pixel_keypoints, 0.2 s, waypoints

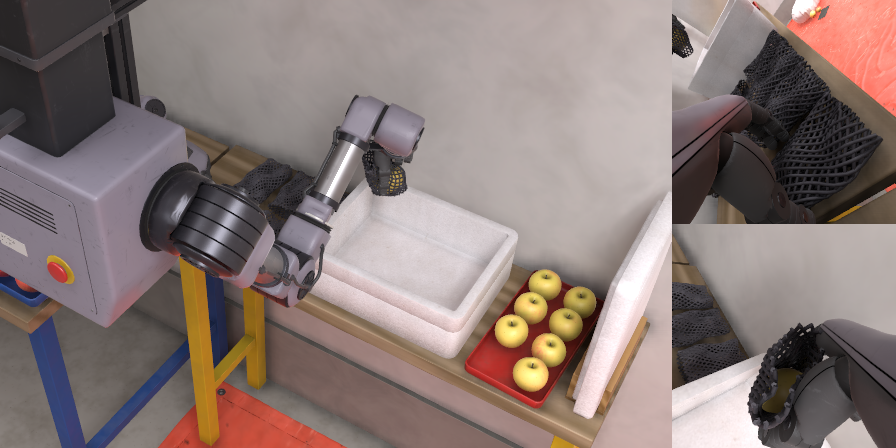R 91 -91 1821, -4 73 69, 3 -69 73, 54, tips 15 12 124, 23 79 125, 5 82 126, -12 43 56, -28 40 51. L -305 -66 2020, 9 55 83, -88 -35 33, 76, tips 15 -1 124, 25 -92 125, 5 -92 125, -11 -40 66, -27 -38 59. Base. Camera 1376, 3 -73 -69

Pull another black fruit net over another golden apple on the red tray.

R550381516545467519545437512t501513499i499494499m500492499r500500500l500500500 L345402500343443498372462501t500490500i499511500m500511500r500500500l500500500
